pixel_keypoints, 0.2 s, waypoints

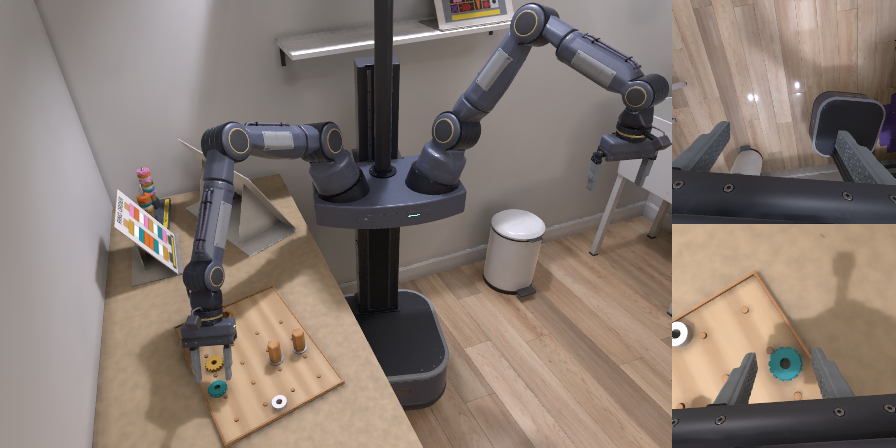R -273 336 1060, 7 99 8, -100 7 -1, 56. L 675 -100 1150, 5 82 57, -100 9 -4, 110. Base. Camera 1730, -5 -82 -57

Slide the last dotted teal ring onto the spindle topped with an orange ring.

R374653510 L791369500 B500500500
